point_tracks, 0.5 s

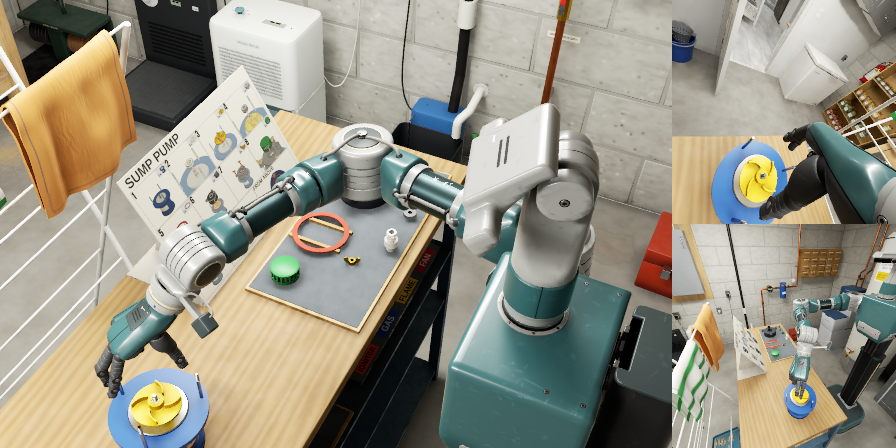R -285 226 1198, 1 71 70, -90 31 -30, 90, tips 15 -7 124, 22 102 125, 5 94 126, -10 41 66, -22 39 59. Base. Camera 1194, -1 -72 -70
0: (130.8, 323.5, 1.114)
1: (181.2, 360.1, 1.214)
2: (109.8, 386.7, 1.181)
3: (0.015, -0.007, 0.124)
4: (0.022, 0.102, 0.125)
5: (0.005, 0.094, 0.126)
6: (-0.010, 0.041, 0.066)
7: (-0.022, 0.039, 0.059)
base: (0.000, 0.000, 0.000)

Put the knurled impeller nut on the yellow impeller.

0: (135.2, 320.6, 1.118)
1: (183.5, 357.7, 1.218)
2: (115.7, 383.4, 1.186)
3: (0.015, -0.003, 0.125)
4: (0.023, 0.095, 0.126)
5: (0.006, 0.092, 0.125)
6: (-0.010, 0.040, 0.066)
7: (-0.021, 0.039, 0.059)
